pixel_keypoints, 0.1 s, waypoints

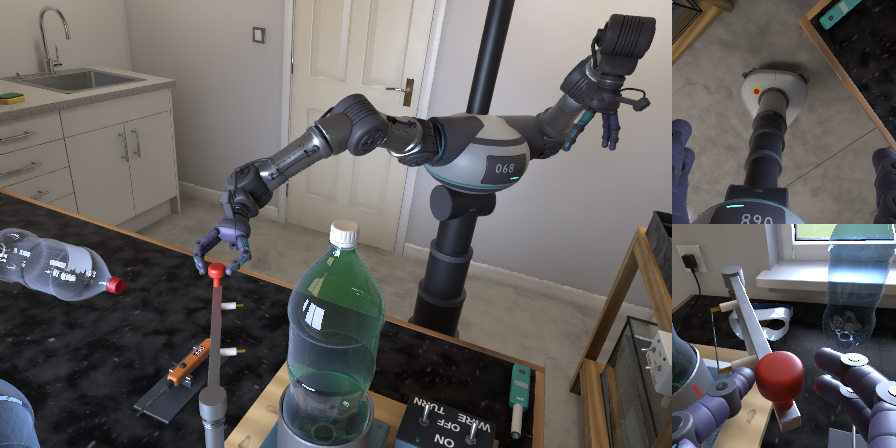R -170 61 657, -14 71 -69, -99 -13 7, 29, tips 0 -20 96, 8 20 97, -8 20 97. L 432 -135 784, -8 89 45, -93 10 -36, 83, tips 0 50 96, 8 -49 97, -8 -49 97. Camera 615, 8 -89 -45

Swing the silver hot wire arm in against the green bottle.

R405476501393565501369560500t500509498i500493499m500493499 L775272500
